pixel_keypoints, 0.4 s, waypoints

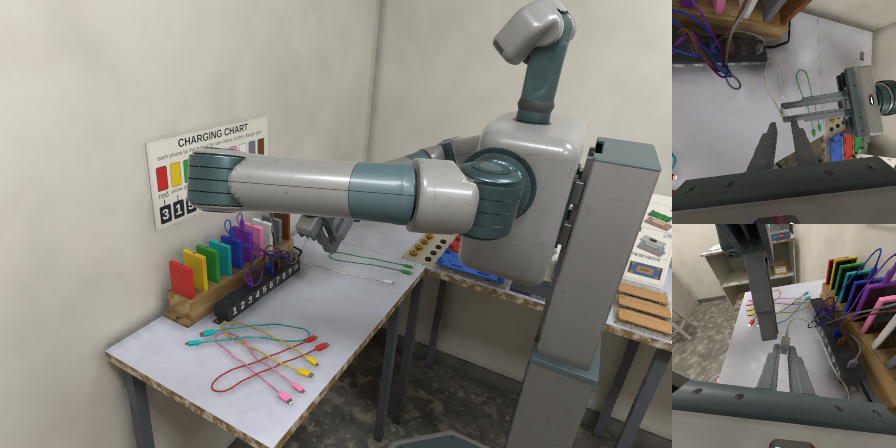R -16 64 1314, -44 79 -43, -76 -7 65, 15. L -15 54 1268, 24 56 79, 44 -79 43, 26. Base. Camera 733, 6 -91 -41

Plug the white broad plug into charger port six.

R511483500496533504491532496 L476491520 B500500500
